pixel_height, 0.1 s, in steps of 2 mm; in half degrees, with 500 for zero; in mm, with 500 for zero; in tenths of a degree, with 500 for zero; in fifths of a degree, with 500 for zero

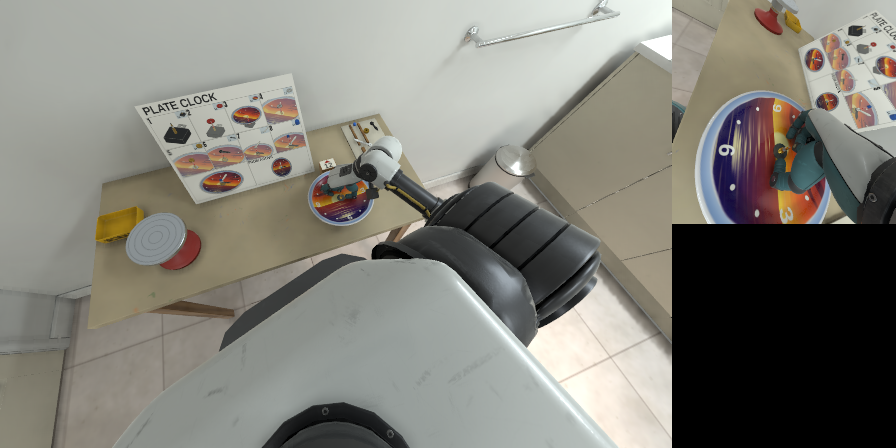R 13 623 385, 0 100 0, -99 0 13, 20, tips 17 24 107, 16 74 108, 6 44 74, -10 40 66, -22 40 58. Base. Head -35 65. Camera 1505, 0 91 42, 100 0 0

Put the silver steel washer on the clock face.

R341188453503506502499t500500500i500497500m500500500r500500500l500500501 B500500500 E501500
